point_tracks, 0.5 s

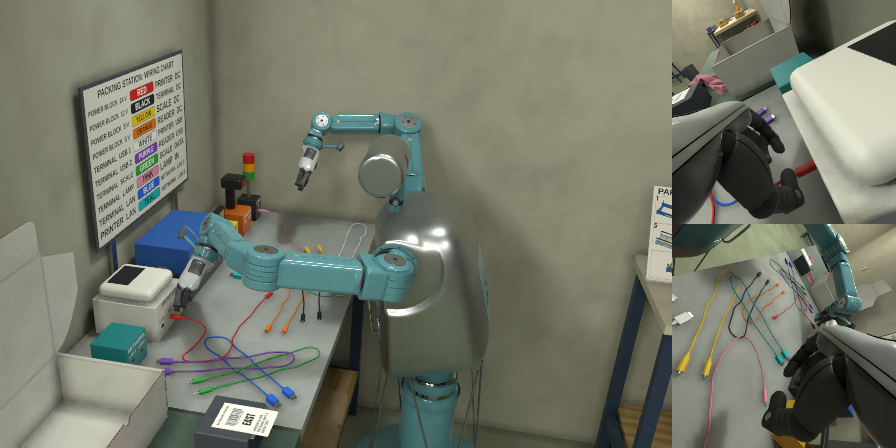R -112 -113 2212, -29 86 43, -19 38 -90, 12, tips 17 28 106, 17 66 108, 6 44 74. L -402 214 1768, -33 85 40, 11 -39 91, 12, tips 15 -28 107, 17 -66 108, 6 -44 68. Base. Camera 974, 4 -92 -40
0: (310.8, 154.8, 2.161)
1: (301.6, 186.5, 2.226)
2: (299.3, 189.8, 2.198)
3: (0.017, 0.028, 0.106)
4: (0.017, 0.066, 0.108)
5: (0.006, 0.044, 0.074)
10: (190.9, 267.3, 1.720)
11: (181.4, 302.6, 1.783)
12: (177.4, 308.8, 1.754)
13: (0.015, -0.028, 0.107)
14: (0.017, -0.066, 0.108)
15: (0.006, -0.044, 0.068)
base: (0.000, 0.000, 0.000)

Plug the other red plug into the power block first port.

0: (310.7, 154.8, 2.161)
1: (301.5, 186.5, 2.226)
2: (299.2, 189.9, 2.197)
4: (0.018, 0.067, 0.108)
10: (204.1, 264.5, 1.739)
11: (198.4, 298.3, 1.810)
12: (191.3, 303.9, 1.782)
13: (0.017, -0.028, 0.107)
14: (0.017, -0.068, 0.108)
15: (0.006, -0.044, 0.074)
